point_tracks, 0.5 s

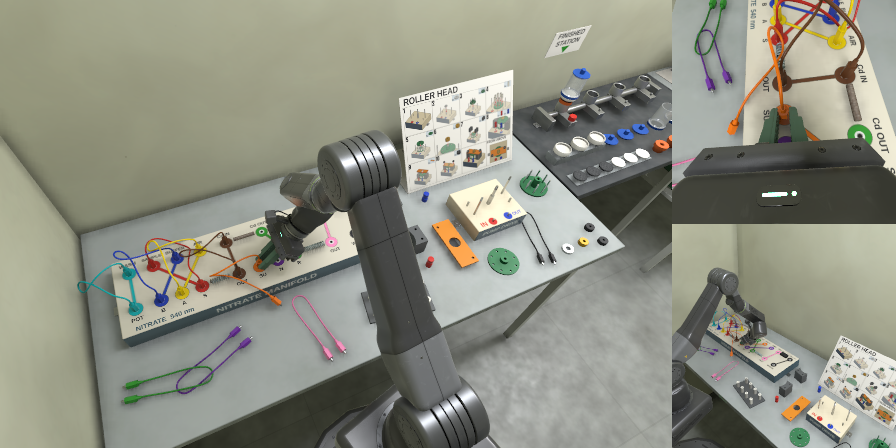R -190 97 1086, -66 64 38, -41 -74 53, 14. Base. Camera 1009, 5 -60 -80
0: (290.4, 231.2, 1.040)
1: (263.7, 265.9, 1.077)
2: (259.4, 255.4, 1.096)
base: (0.000, 0.000, 0.000)

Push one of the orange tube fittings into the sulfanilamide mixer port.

0: (288.6, 229.9, 1.035)
1: (262.2, 263.0, 1.079)
2: (259.7, 256.9, 1.089)
